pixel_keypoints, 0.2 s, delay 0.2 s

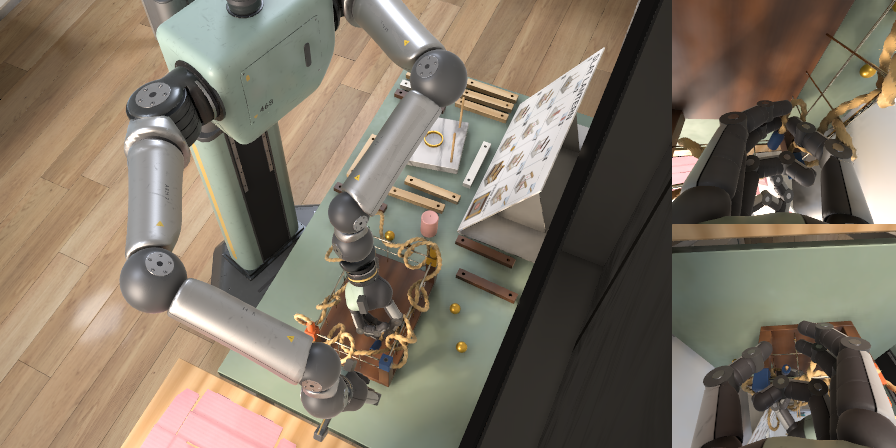R 35 313 1390, 23 16 96, -90 -33 27, 26, tips 0 -23 145, 23 24 147, 0 21 147, -23 -21 97. L 92 221 1461, 26 81 53, 93 -7 -35, 4, tips 0 12 146, 23 -1 142, 0 -9 146, -23 22 97. Base. Camera 1442, -6 -52 -85

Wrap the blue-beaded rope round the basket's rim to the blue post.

R503745500530747499505732501t500500500i500500499m500500500r500500501 L531593500549660501541660499t500498499i500500500m500505498r500500501
